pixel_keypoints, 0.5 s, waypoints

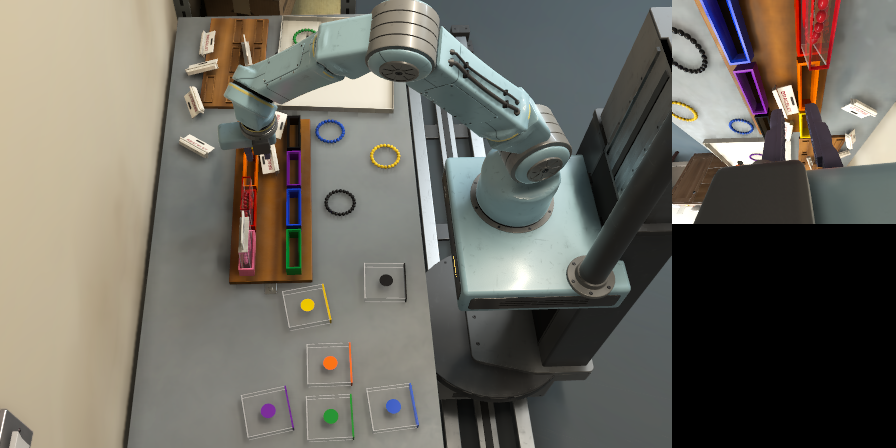R -141 -138 1460, 1 47 88, -99 12 -5, 22. Base. Camera 1281, 0 -53 -85

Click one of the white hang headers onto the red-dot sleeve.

R437324559452378553433383552
